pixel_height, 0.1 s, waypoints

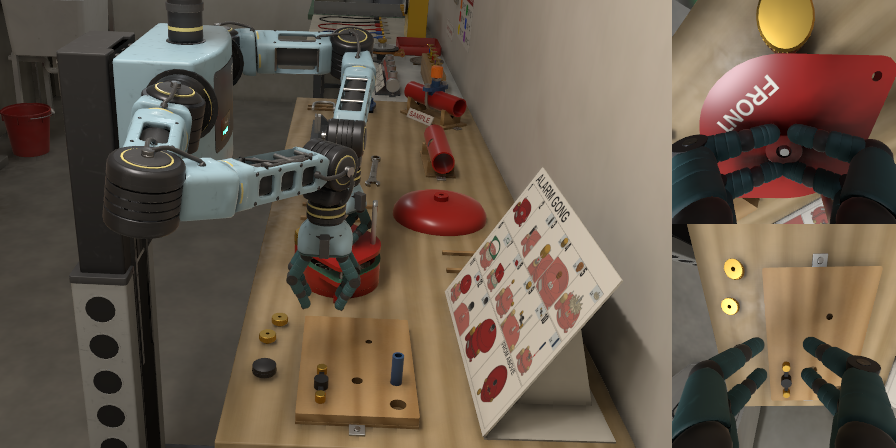R 3 614 1072, 0 100 0, 100 0 -2, 38, tips 19 -27 131, 19 27 131, -19 27 131, -19 -27 131. L 37 661 1347, 1 100 0, 68 0 74, 5, tips 19 10 107, 19 -11 107, -19 -6 108, -19 5 107. Base. Camera 733, 2 41 91, 100 -4 0

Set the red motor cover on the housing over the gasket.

R322294120500500500501t500501500i500500500m500500500r500500501 L341248068500500500495t500488491i500516486m500517483r500484484 B501501500
